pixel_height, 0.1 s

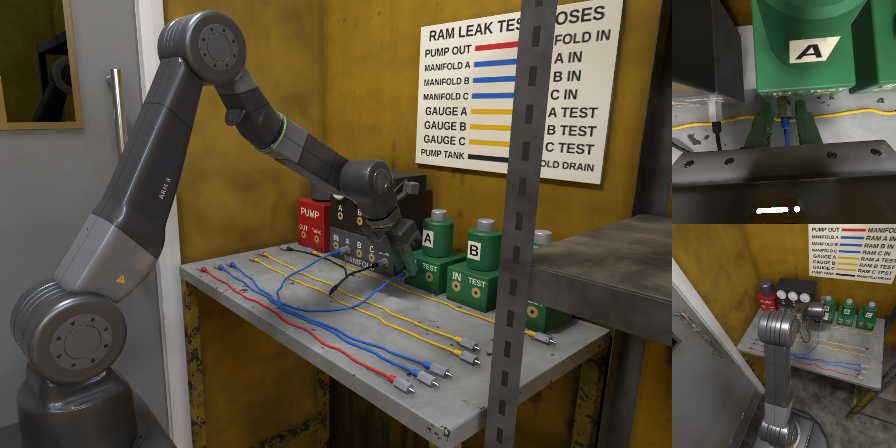R 149 324 998, 40 86 33, 64 0 -77, 25. Base. Camera 376, 0 23 97, 100 0 0

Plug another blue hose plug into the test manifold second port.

R398257071500491500500
